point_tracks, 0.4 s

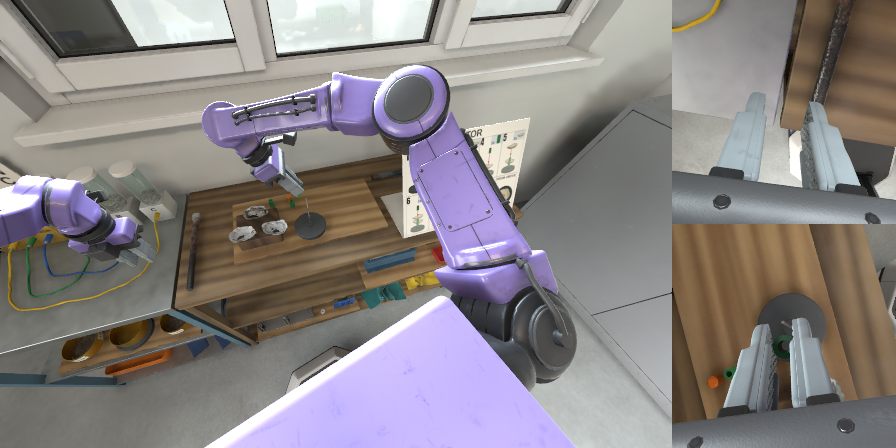R -104 -97 590, 49 44 75, 18 80 -58, 15. L -470 80 541, -2 55 83, 96 -22 18, 29. Camera 621, 0 -59 -81
0: (261.8, 155.9, 0.500)
1: (295.0, 181.5, 0.600)
2: (296.0, 190.9, 0.580)
10: (97.9, 229.9, 0.441)
11: (151.6, 253.7, 0.545)
12: (129.2, 258.7, 0.536)

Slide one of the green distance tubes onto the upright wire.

0: (272.5, 161.2, 0.520)
1: (303.0, 185.7, 0.619)
2: (304.0, 193.6, 0.601)
10: (97.8, 230.0, 0.441)
11: (151.5, 253.8, 0.545)
12: (129.1, 258.8, 0.536)
